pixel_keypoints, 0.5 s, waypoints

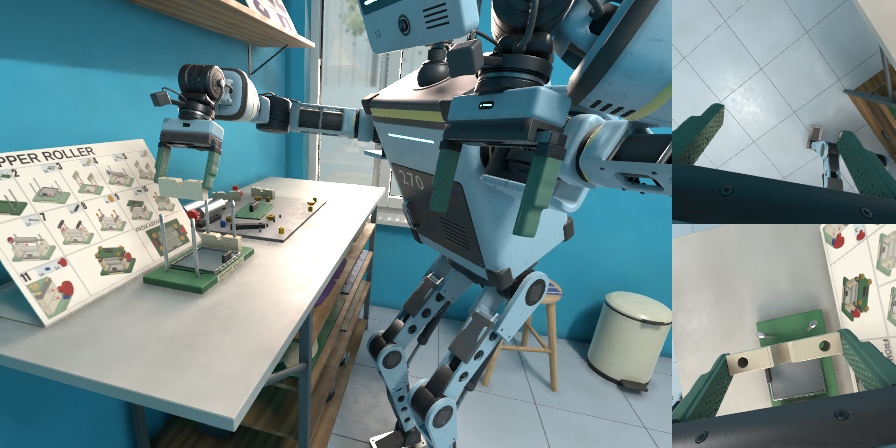R -305 -87 713, -14 98 -10, -97 -12 22, 99. L 153 -14 386, -18 97 16, -42 -23 88, 110. Base. Camera 370, 4 -95 -32

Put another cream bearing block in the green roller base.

R358358503370446502323438500 L668309501 B500500500
